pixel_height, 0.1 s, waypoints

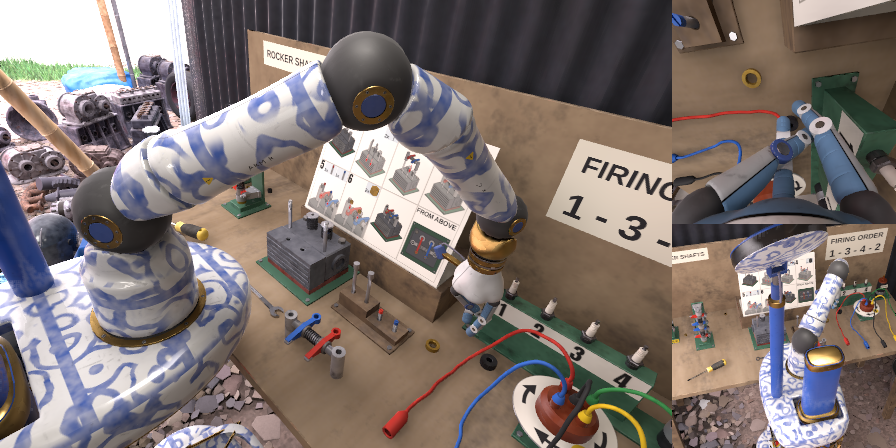R 291 534 506, 5 100 5, 99 -5 12, 30, tips 0 34 130, 13 13 155, -15 8 155. Base. Camera 609, 4 54 84, 100 -7 0

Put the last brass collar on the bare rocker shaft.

R475324066482452503499t500500501i500500500m500500500 B501499500
